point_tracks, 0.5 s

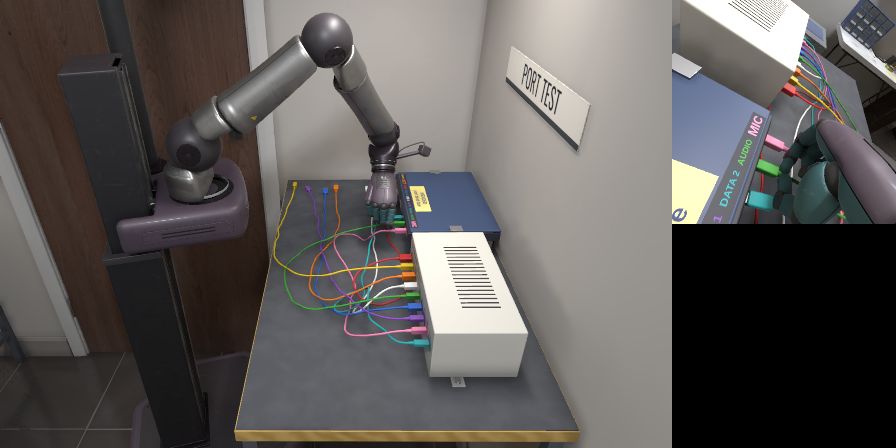R 135 8 1245, 8 86 51, -15 52 -84, 0, tips 16 37 106, 19 51 108, 7 45 63, -10 42 57, -22 41 52. Base. Camera 710, -1 -85 -52
0: (387.2, 183.3, 1.184)
1: (388.7, 223.9, 1.254)
2: (388.3, 228.1, 1.237)
3: (0.016, 0.037, 0.106)
4: (0.019, 0.051, 0.108)
5: (0.007, 0.045, 0.063)
6: (-0.010, 0.042, 0.057)
7: (-0.022, 0.041, 0.052)
base: (0.000, 0.000, 0.000)

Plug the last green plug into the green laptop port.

0: (386.5, 181.0, 1.181)
1: (388.2, 220.8, 1.255)
2: (387.5, 227.0, 1.230)
3: (0.018, 0.029, 0.107)
4: (0.018, 0.066, 0.107)
5: (0.006, 0.044, 0.073)
6: (-0.010, 0.040, 0.066)
7: (-0.021, 0.040, 0.058)
